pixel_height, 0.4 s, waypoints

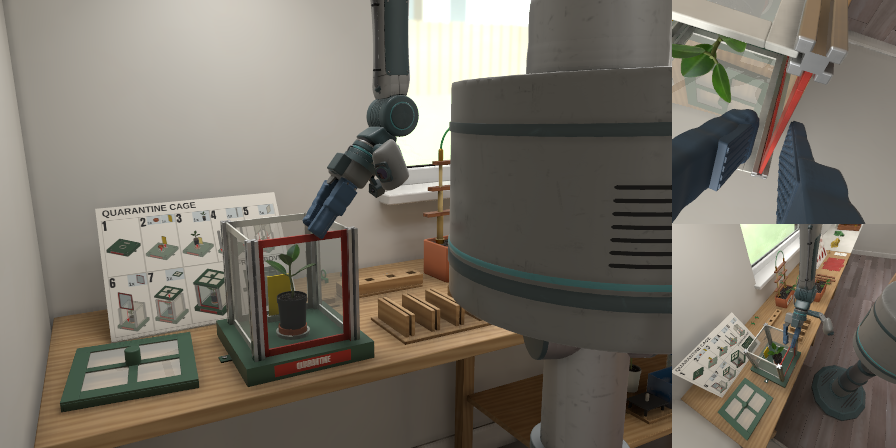R -40 215 964, -58 77 -26, 41 0 -91, 20. Base. Camera 477, -1 21 98, 100 3 0

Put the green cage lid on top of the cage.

R292200314501505500521 B500500500
